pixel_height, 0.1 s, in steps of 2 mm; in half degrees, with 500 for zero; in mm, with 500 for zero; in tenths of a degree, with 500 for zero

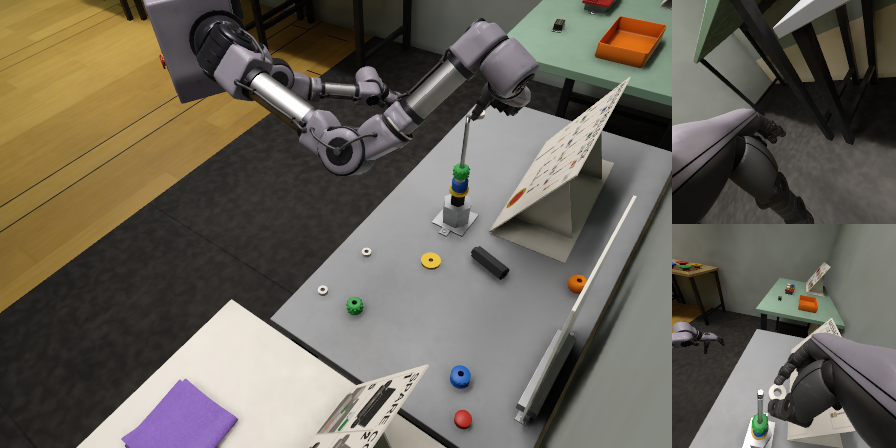R 258 633 892, -32 90 28, 74 5 67, 11, tips 16 25 125, 21 58 126, 5 43 67, -12 41 59, -27 39 54. L 133 1095 1506, 0 100 0, -93 0 -37, 96, tips 15 12 123, 26 -105 124, 5 -106 125, -16 -106 122, -40 -102 103. Base. Camera 1705, -6 73 68, 100 8 0

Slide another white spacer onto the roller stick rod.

R479108536500500500489t501508499i499493497m500500500r500500500l500500500 B500500500
